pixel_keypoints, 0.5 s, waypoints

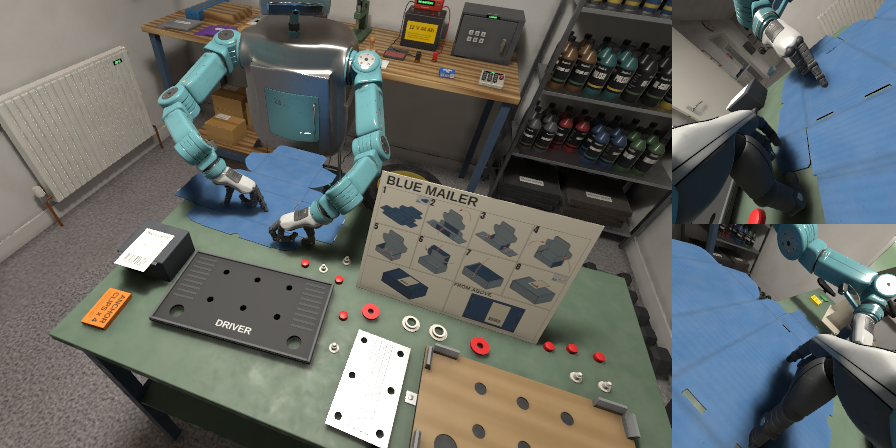R -263 -54 1036, -4 67 74, 98 18 -10, 74, tips 15 -14 122, 15 106 124, 6 44 74. L -119 52 949, -18 70 69, 98 9 16, 30, tips 16 -16 107, 16 -78 107, 6 -44 74. Base. Camera 1540, 6 -71 -70

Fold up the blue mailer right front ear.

R404431512398473510423480512t499511503i500500501m500500500 L456488509463536509442534509t500500499i500500500m500499500 B500500500
